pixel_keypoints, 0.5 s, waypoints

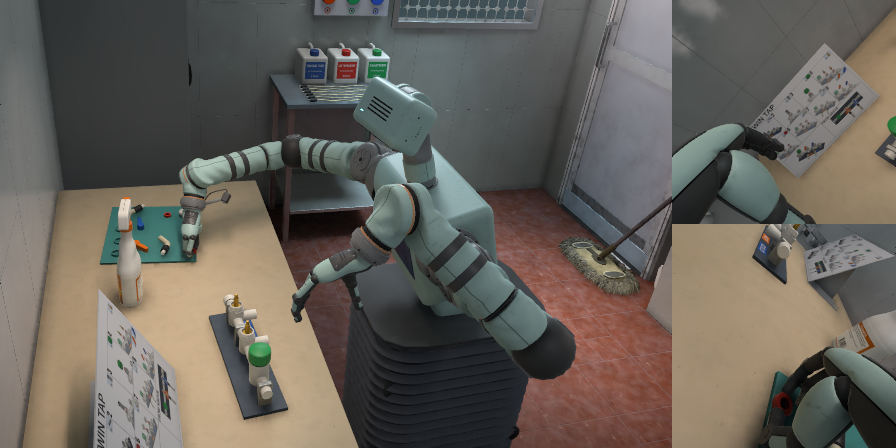R -370 77 1738, -8 86 50, -12 49 -86, 8, tips 15 25 90, 15 53 91, 5 37 58. L -12 132 1053, -7 86 51, 96 -8 28, 81, tips 13 10 103, 18 -89 104, 3 -90 105. Base. Camera 973, 8 -86 -50

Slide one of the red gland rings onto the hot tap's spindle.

R356474495357532493355537497t501502499i500498499m500501497 L497528500 B500500500
